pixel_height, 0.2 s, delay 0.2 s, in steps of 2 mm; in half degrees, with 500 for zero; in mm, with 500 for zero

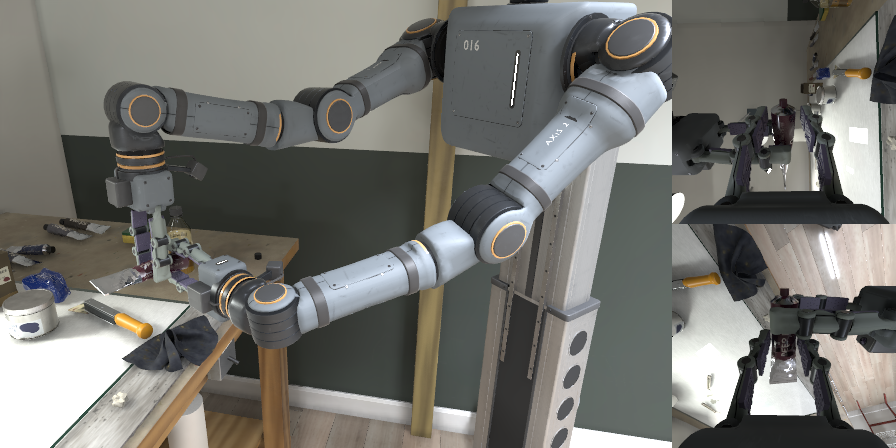R -273 330 692, -2 100 -2, 73 1 -68, 37. L -244 341 717, -73 0 68, 0 100 0, 44. Camera 1484, 0 36 93, 100 0 0

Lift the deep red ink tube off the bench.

R152262577500500500498 L177262572500500500484
